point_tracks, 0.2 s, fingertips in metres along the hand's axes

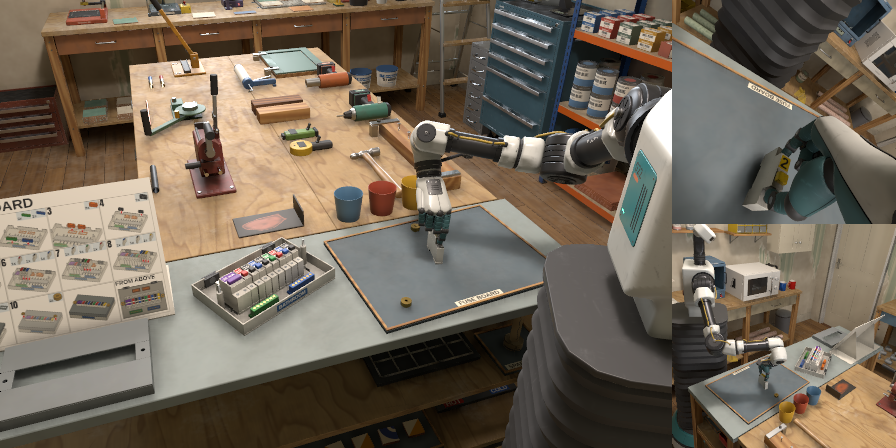R 245 22 1350, 1 85 53, 13 53 -84, 27, tips 15 17 124, 15 74 126, 7 44 73, -10 40 66, -22 39 60. Base. Camera 812, -1 -85 -53
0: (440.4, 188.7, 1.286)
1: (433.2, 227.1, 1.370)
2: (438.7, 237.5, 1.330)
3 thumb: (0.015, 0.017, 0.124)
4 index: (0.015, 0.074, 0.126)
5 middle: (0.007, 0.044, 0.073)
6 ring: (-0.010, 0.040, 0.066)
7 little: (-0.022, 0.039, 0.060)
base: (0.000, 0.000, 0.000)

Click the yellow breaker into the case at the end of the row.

0: (440.4, 188.7, 1.286)
1: (434.1, 228.8, 1.363)
2: (437.7, 235.7, 1.337)
3 thumb: (0.016, 0.036, 0.121)
4 index: (0.017, 0.056, 0.122)
5 middle: (0.007, 0.044, 0.071)
6 ring: (-0.010, 0.040, 0.063)
7 little: (-0.021, 0.039, 0.057)
